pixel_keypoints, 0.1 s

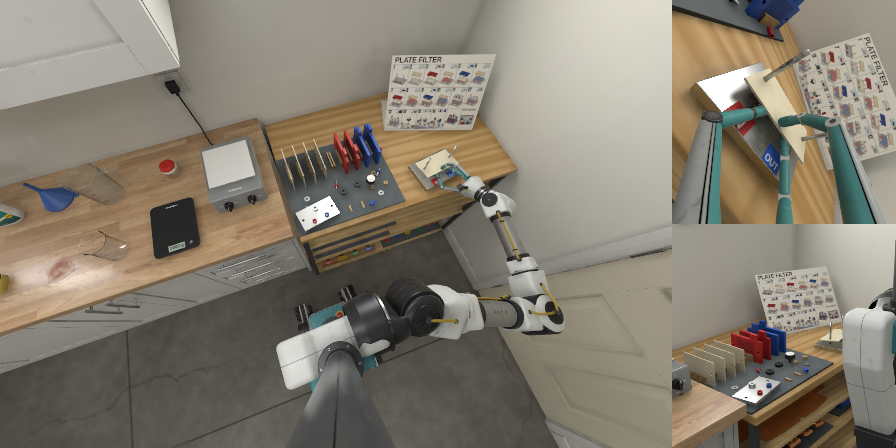R 451 -242 1075, -43 -62 66, 68 -70 -22, 29, tips 0 -29 200, -3 -2 191, -24 16 200. Base. Camera 973, -1 -36 -93

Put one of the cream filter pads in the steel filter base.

R624435504598423507608406505t500504499i482490489m513505498 B500500500
